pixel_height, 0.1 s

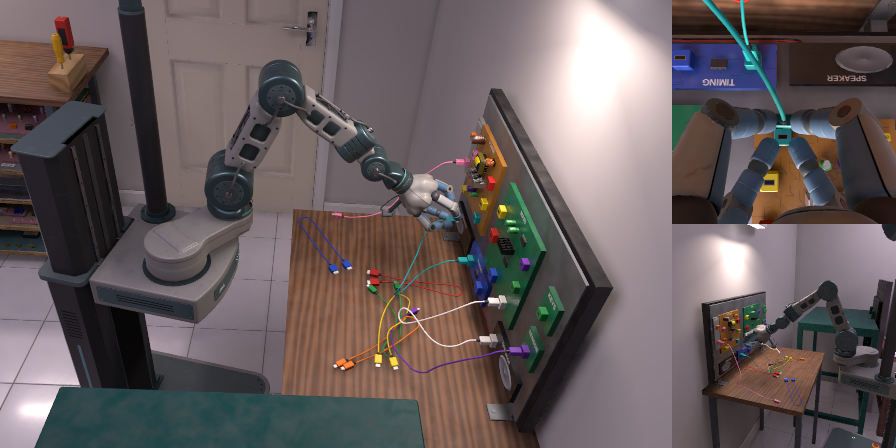R 373 861 1145, 83 56 2, 37 -59 72, 21, tips 0 -21 156, 20 0 156, 0 19 157, -20 0 157. Base. Camera 1068, 6 62 78, 100 -9 0

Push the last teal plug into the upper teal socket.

R451215206500500500484t500516492i473500484m500500500r500500500 B500500500
